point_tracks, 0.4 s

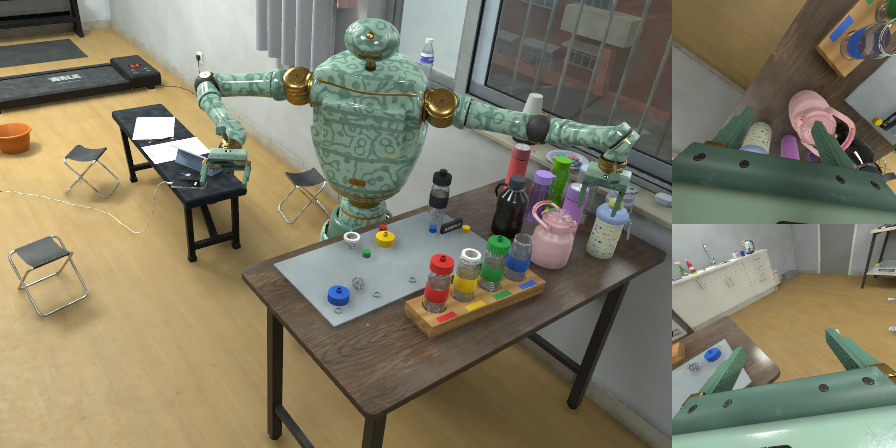R -326 -120 1762, -3 76 -65, -100 -5 -1, 110. L 736 -48 1715, -7 84 53, -87 -31 38, 81. Base. Camera 1840, 6 -84 -54
0: (228.4, 153.0, 1.840)
1: (245.1, 182.6, 1.763)
2: (200.1, 180.4, 1.761)
10: (609.1, 168.2, 1.652)
11: (577.7, 200.8, 1.735)
12: (614.7, 211.6, 1.696)
base: (0.000, 0.000, 0.000)

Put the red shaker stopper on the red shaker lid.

0: (228.3, 153.1, 1.840)
1: (245.0, 182.7, 1.763)
2: (200.0, 180.5, 1.761)
10: (609.1, 168.4, 1.651)
11: (577.7, 201.0, 1.735)
12: (614.6, 211.8, 1.696)
base: (-0.004, 0.003, -0.011)
